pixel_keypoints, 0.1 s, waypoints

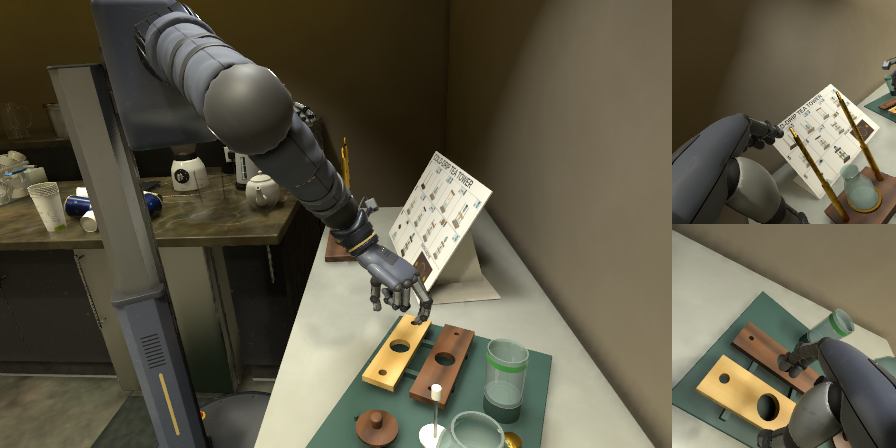R 117 161 747, 8 93 37, 87 12 -48, 69, tips 15 5 125, 24 89 125, 6 89 125, -10 40 66, -21 39 60. L -126 -298 1278, 45 89 -8, -71 40 58, 96, tips 15 12 123, 21 -106 124, 4 -106 125, -13 -107 122, -28 -104 102. Camera 1383, -7 -93 -37

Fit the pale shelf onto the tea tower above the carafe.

R560563486541640487583657487t500500500i500500500m500500500r500500499l500500500 L444312500
